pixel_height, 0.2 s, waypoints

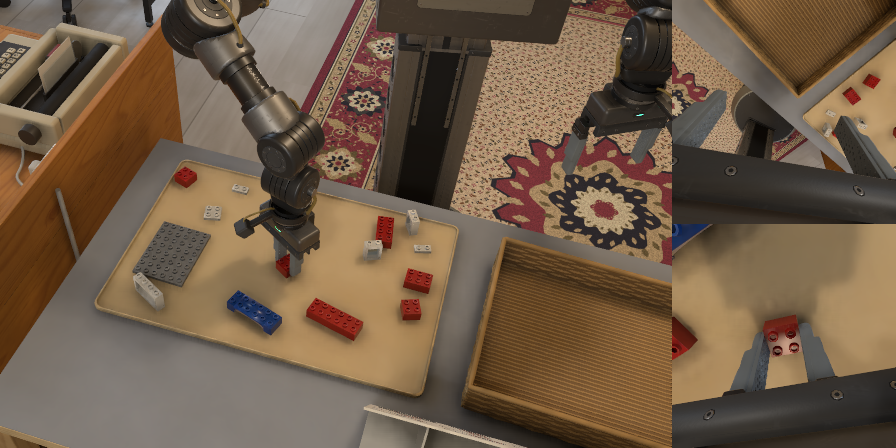R -15 1060 854, 0 100 0, -66 0 75, 31. L 460 754 833, 0 100 0, -96 0 -28, 110. Camera 1087, 5 74 67, 100 -7 0

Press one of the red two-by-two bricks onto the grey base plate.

R287261027500500500488
